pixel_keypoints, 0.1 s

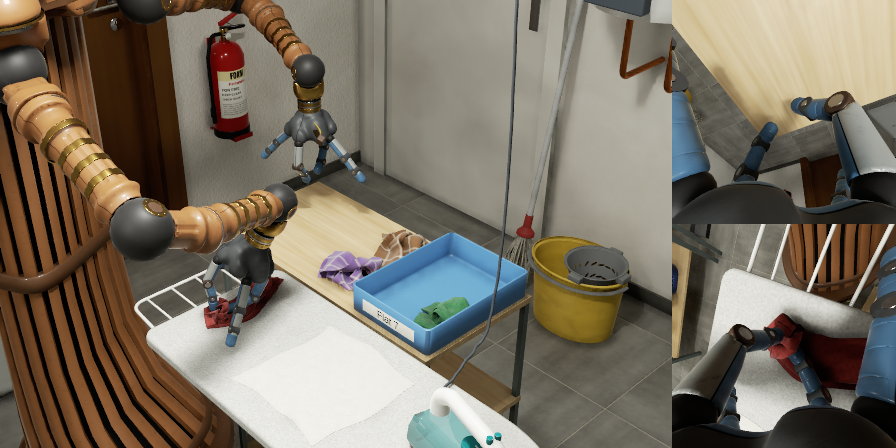R -252 180 2061, -47 80 38, 86 30 42, 10, tips 0 -14 179, 137 0 165, 0 16 176, -134 0 167. L -62 -135 2442, 2 85 52, -50 46 -74, 34, tips 0 27 179, 146 0 157, 0 -27 179, -146 0 158. Base. Camera 2124, -2 -86 -52

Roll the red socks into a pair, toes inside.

R406555498376616499398623502t500488500i509500493m500508504r489500491 L474359500469429499482414501i500500500m500500500r500500500 B500500500
